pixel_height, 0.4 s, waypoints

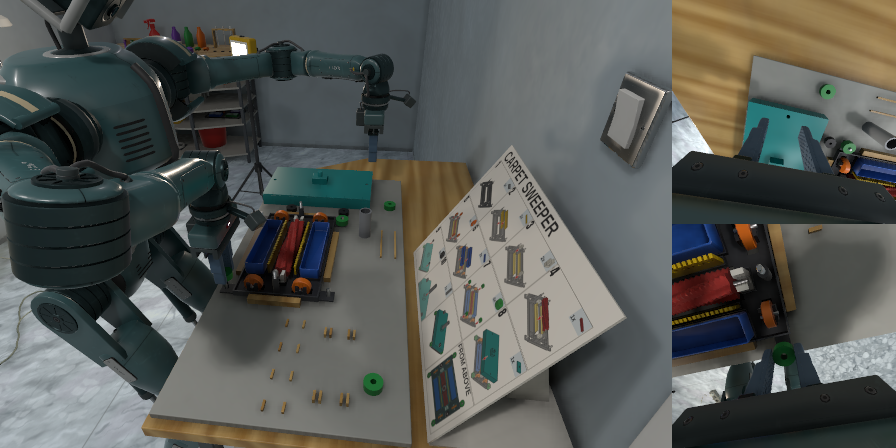R -212 480 564, -1 100 0, -12 0 -99, 28. L 94 414 957, 0 100 0, -11 0 -99, 42. Base. Camera 543, 0 55 83, 100 0 0

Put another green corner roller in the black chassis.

R223271060500500500472 L372152129 B500500500
